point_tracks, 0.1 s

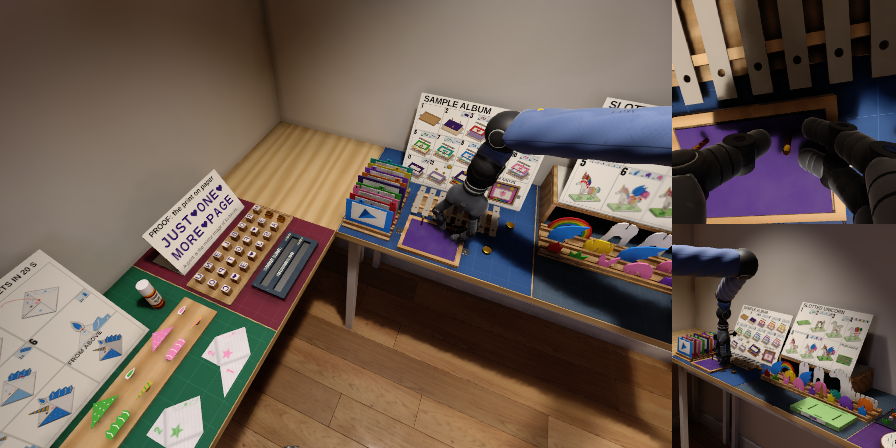R 351 15 999, -8 62 78, 80 51 -32, 26, tips 0 -23 176, 15 25 178, -15 24 178. Base. Camera 1584, 0 -66 -75
0: (464.0, 202.1, 0.905)
1: (442.1, 224.2, 1.006)
2: (455.6, 231.8, 0.991)
3: (0.000, -0.023, 0.176)
4: (0.015, 0.025, 0.178)
5: (-0.015, 0.024, 0.178)
base: (0.000, 0.000, 0.000)

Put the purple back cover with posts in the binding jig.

0: (466.3, 197.7, 0.892)
1: (443.7, 220.4, 0.993)
2: (457.7, 228.3, 0.979)
4: (0.015, 0.026, 0.179)
5: (-0.015, 0.024, 0.179)
